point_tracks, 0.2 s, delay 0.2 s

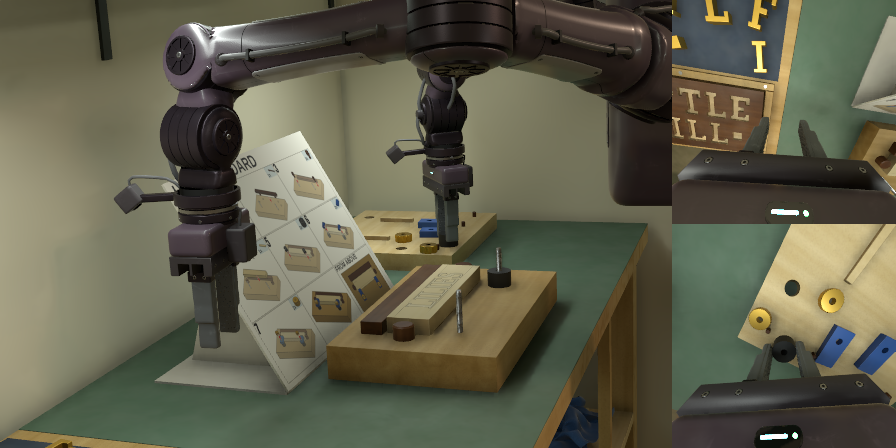R 193 13 1940, 6 97 22, -25 -20 95, 34. L -124 111 1195, 7 97 22, 30 -23 93, 42. Base. Camera 514, -6 -97 -22
0: (443.8, 162.6, 1.913)
1: (451.9, 234.1, 1.914)
2: (441.4, 227.6, 1.965)
10: (208.4, 217.9, 1.169)
11: (230.0, 318.5, 1.224)
12: (206.9, 336.9, 1.166)
base: (0.000, 0.000, 0.000)

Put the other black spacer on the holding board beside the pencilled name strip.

0: (443.8, 161.2, 1.912)
1: (451.0, 232.1, 1.918)
2: (442.4, 226.9, 1.959)
10: (208.0, 218.2, 1.168)
11: (229.7, 318.7, 1.224)
12: (206.6, 337.2, 1.166)
